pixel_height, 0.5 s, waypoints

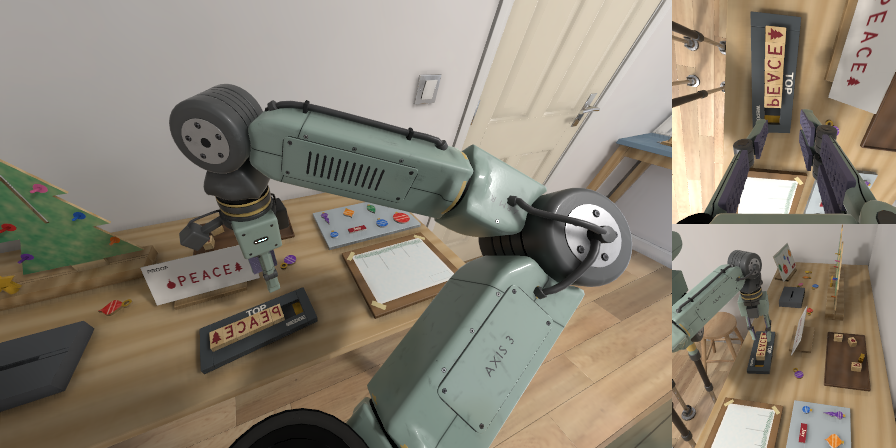R -119 312 254, -3 100 7, -50 -7 86, 38. Base. Camera 445, 0 63 78, 100 0 0

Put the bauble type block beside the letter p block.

R231223159549425501500 B500500500
